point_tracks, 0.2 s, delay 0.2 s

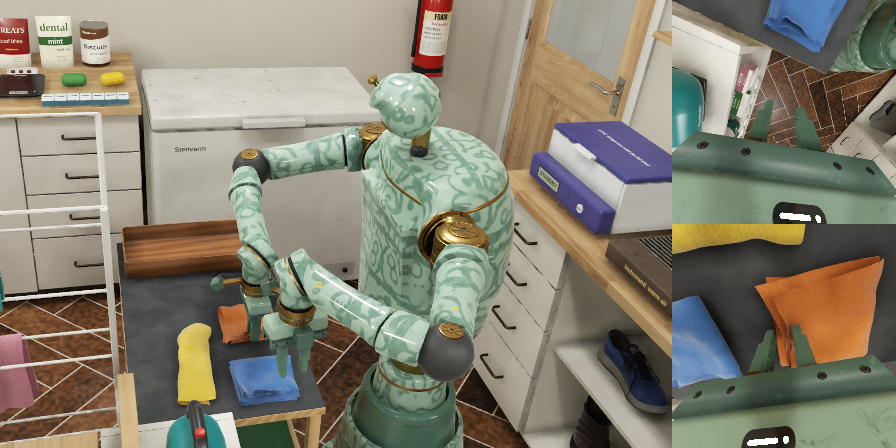R -189 245 1766, -11 84 54, -29 -54 79, 24. L -81 268 1449, -8 86 50, 90 -16 42, 31. Base. Camera 1132, 8 -86 -50
0: (254.9, 288.5, 1.702)
1: (254.3, 336.5, 1.749)
2: (250.4, 323.9, 1.784)
10: (295.2, 314.6, 1.389)
11: (303.9, 362.7, 1.460)
12: (279.0, 369.1, 1.439)
base: (0.000, 0.000, 0.000)

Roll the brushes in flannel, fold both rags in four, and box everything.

0: (255.4, 290.3, 1.695)
1: (255.6, 339.9, 1.736)
2: (251.6, 328.1, 1.772)
10: (295.1, 314.6, 1.389)
11: (303.9, 362.7, 1.460)
12: (279.0, 369.0, 1.439)
